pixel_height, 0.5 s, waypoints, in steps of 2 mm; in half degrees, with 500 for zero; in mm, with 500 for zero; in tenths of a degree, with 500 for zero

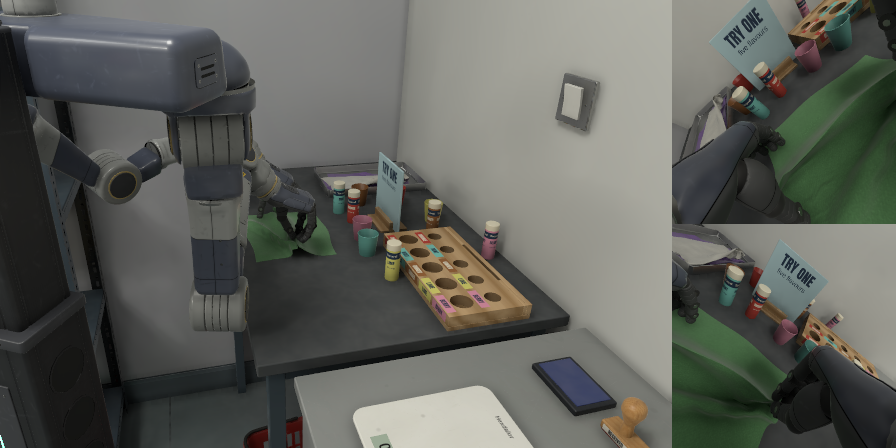R -68 537 1055, 8 99 8, 94 -11 33, 0, tips 15 33 124, 21 45 124, 4 45 124, -12 47 122, -28 49 109. L -127 575 1243, 2 100 -1, -98 2 -18, 89, tips 15 5 125, 21 -99 125, 4 -99 125, -13 -99 121, -28 -98 106. Base. Camera 1451, 1 44 90, 100 -3 0

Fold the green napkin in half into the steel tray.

R298232457499500501500t501511497i499495498m500499499r500500500l500501500 L279210440500500499501t500500500i500500501m500500501r500500500l499498499 B500500500
